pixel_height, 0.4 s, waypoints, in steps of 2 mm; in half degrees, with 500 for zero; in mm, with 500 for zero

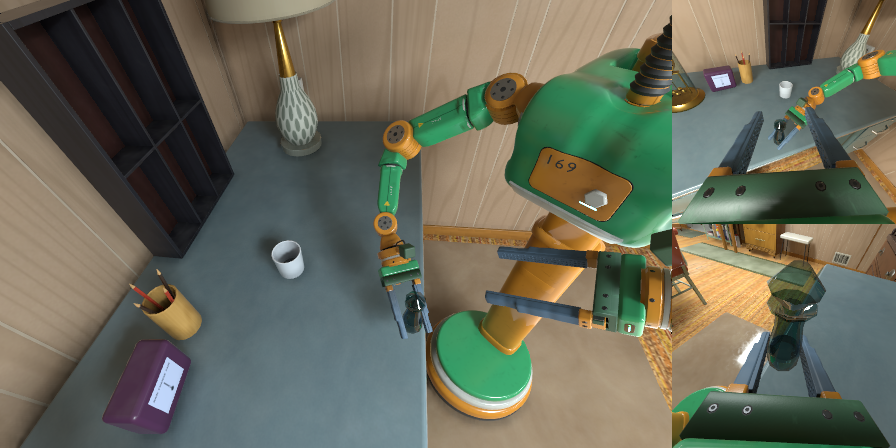R 105 627 273, 18 47 -86, -98 -1 -21, 41. L 193 377 236, -77 39 50, 48 -15 86, 62. Camera 1490, -7 73 68, 100 10 0

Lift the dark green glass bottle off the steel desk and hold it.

R405344429500507501490 L445303526477495476500
